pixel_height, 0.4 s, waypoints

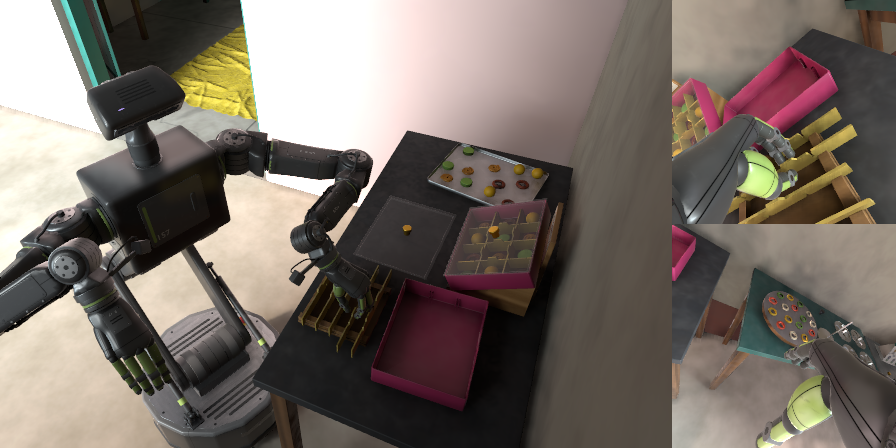R -357 816 506, 0 100 0, 69 0 -73, 96, tips 15 -12 123, 21 106 124, 4 106 125, -13 107 122, -28 104 102. L 24 1007 754, 6 100 -4, -91 7 41, 12, tips 15 -33 125, 24 -61 126, 6 -60 126, -10 -40 66, -22 -39 60. Base. Camera 1053, -1 69 72, 100 2 0

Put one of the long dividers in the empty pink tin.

R146358238 L352309047500500500488t500491500i500509500m500510500r500500500l500501500
